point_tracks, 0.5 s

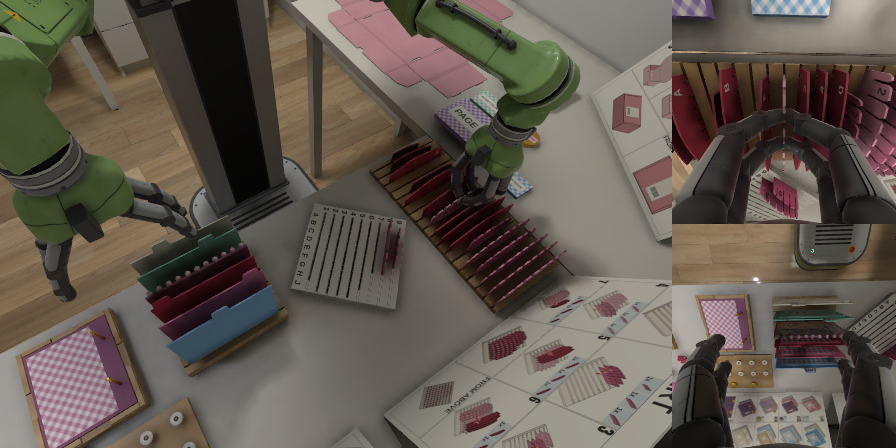R -252 30 467, -4 51 86, 83 -47 31, 126, tips 18 -74 147, 18 74 147, -18 74 147, -18 -74 147. L 255 -59 744, -11 57 81, 55 72 -43, 0, tips 18 5 145, 18 -6 145, -18 -5 145, -18 6 145. Base. Camera 654, 4 -51 -86
0: (70.1, 189.0, 0.364)
1: (60.9, 278.8, 0.444)
2: (182.5, 219.5, 0.490)
3: (0.018, -0.074, 0.147)
4: (0.018, 0.074, 0.147)
5: (-0.018, 0.074, 0.147)
6: (-0.018, -0.074, 0.147)
10: (496.9, 146.1, 0.646)
11: (472.1, 195.5, 0.740)
12: (464.8, 188.3, 0.748)
13: (0.018, 0.005, 0.145)
14: (0.018, -0.006, 0.145)
15: (-0.018, -0.005, 0.145)
16: (-0.018, 0.006, 0.145)
base: (0.000, 0.000, 0.000)

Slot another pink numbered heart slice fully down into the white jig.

0: (70.1, 188.9, 0.364)
1: (60.8, 278.7, 0.444)
2: (182.5, 219.5, 0.490)
10: (501.7, 125.4, 0.595)
11: (474.0, 181.1, 0.689)
12: (466.2, 173.6, 0.697)
13: (0.018, -0.024, 0.124)
14: (0.018, 0.035, 0.112)
15: (-0.018, 0.036, 0.111)
16: (-0.018, -0.035, 0.112)
